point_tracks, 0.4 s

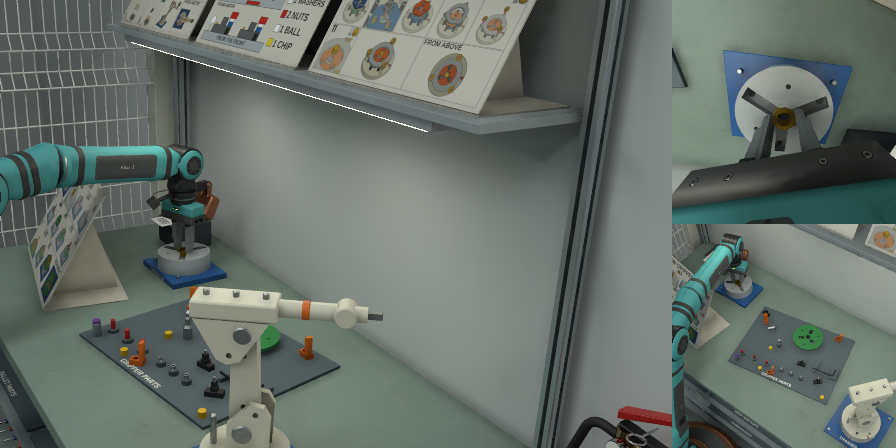R -396 57 1994, -5 94 33, -82 -23 52, 31. Base. Camera 797, 4 -94 -33
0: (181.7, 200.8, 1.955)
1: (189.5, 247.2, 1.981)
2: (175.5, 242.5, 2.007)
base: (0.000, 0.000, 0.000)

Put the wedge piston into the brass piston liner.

0: (181.8, 200.6, 1.954)
1: (191.6, 247.8, 1.977)
2: (173.5, 241.7, 2.011)
